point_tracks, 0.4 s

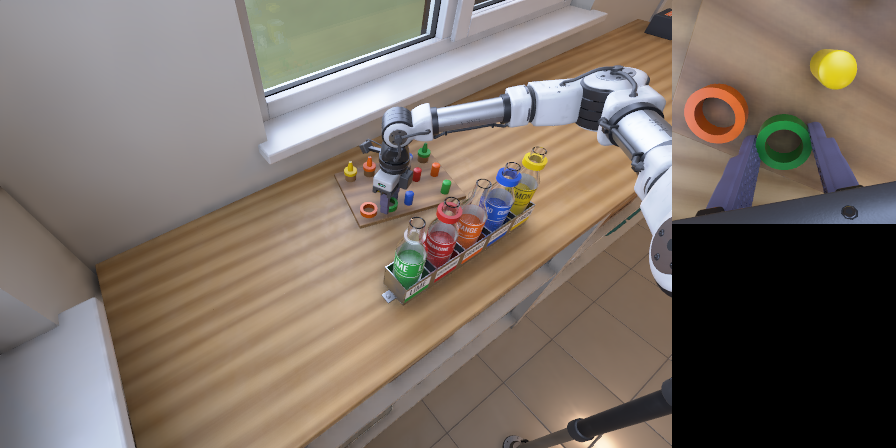R 137 -55 876, 4 65 76, 53 -66 53, 42. Base. Camera 661, -4 -65 -76
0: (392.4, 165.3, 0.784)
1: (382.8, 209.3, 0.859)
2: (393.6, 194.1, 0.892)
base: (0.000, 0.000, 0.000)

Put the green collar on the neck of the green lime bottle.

0: (393.6, 153.4, 0.758)
1: (384.6, 198.6, 0.836)
2: (393.9, 185.7, 0.864)
